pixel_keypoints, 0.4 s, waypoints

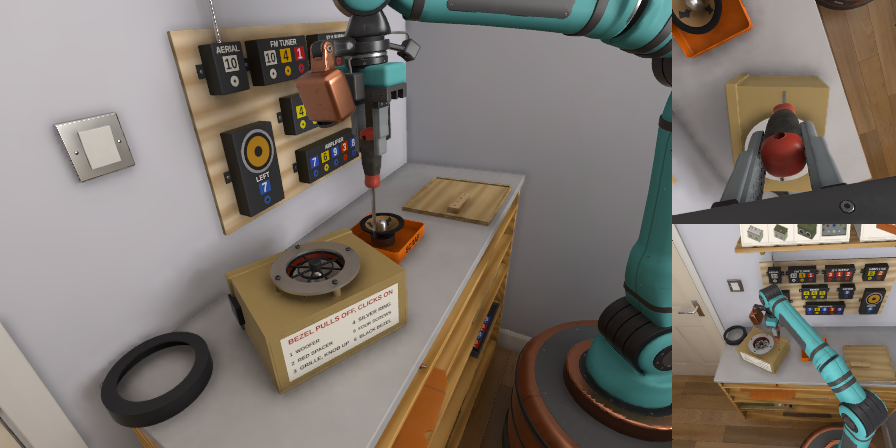R 56 -128 580, 10 88 46, 70 27 -66, 30. Camera 1301, -10 -88 -46

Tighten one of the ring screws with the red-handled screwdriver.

R513258462507385438532380495
